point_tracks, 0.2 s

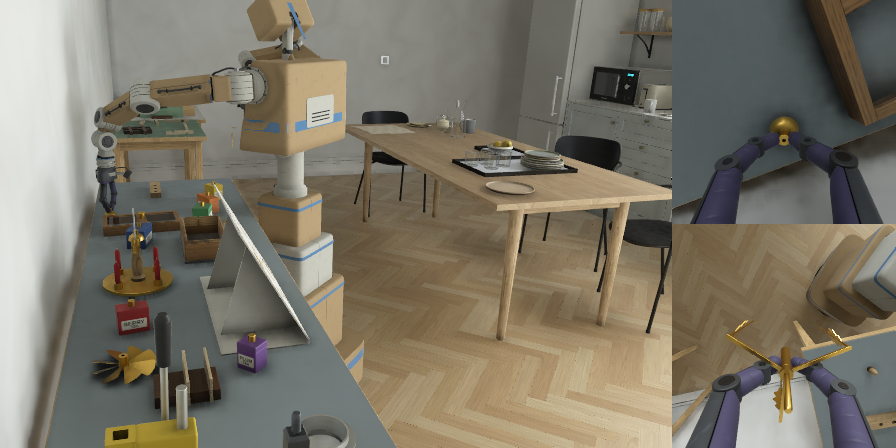R -397 -417 2693, -3 95 31, 3 31 -95, 8, tips 0 -11 145, 0 14 146. L -786 -58 2099, -3 95 31, -8 31 -95, 8, tips 0 13 146, 0 -12 146. Base. Camera 653, 3 -95 -31
0: (245.6, 102.2, 2.656)
1: (246.4, 129.0, 2.707)
2: (245.6, 130.0, 2.680)
3: (0.000, -0.011, 0.145)
4: (0.000, 0.014, 0.146)
10: (105.8, 172.7, 2.062)
11: (107.0, 207.5, 2.086)
12: (110.5, 205.2, 2.112)
13: (0.000, 0.013, 0.146)
14: (0.000, -0.012, 0.146)
base: (0.000, 0.000, 0.000)

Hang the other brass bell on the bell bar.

0: (245.7, 102.1, 2.656)
1: (246.3, 129.0, 2.703)
2: (245.8, 129.7, 2.684)
3: (0.000, -0.004, 0.143)
4: (0.000, 0.005, 0.142)
10: (105.2, 164.4, 2.051)
11: (106.7, 199.1, 2.079)
12: (109.6, 197.6, 2.098)
13: (0.000, 0.006, 0.142)
14: (0.000, 0.000, 0.141)
base: (0.000, 0.000, -0.001)
